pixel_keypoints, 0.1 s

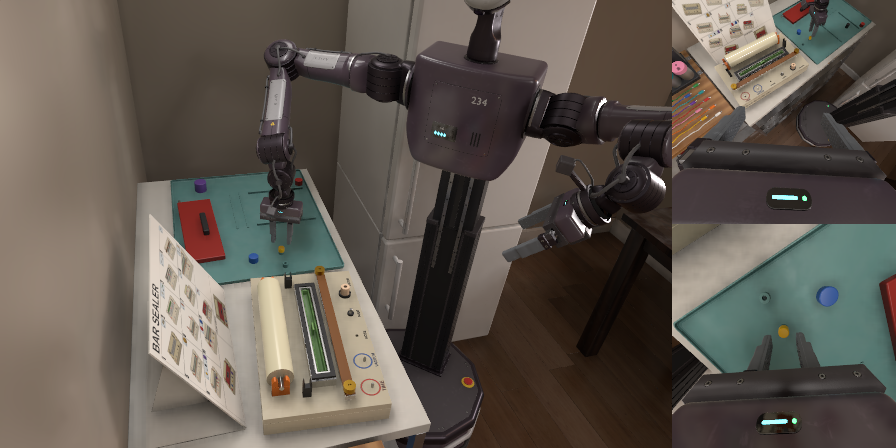R -156 41 1490, -6 82 57, -99 -12 7, 34. L 334 25 952, -63 39 67, 49 -47 73, 110. Base. Camera 1830, 6 -82 -57

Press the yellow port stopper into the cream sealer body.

R445467500 L742479500688494500672546500 B500500500
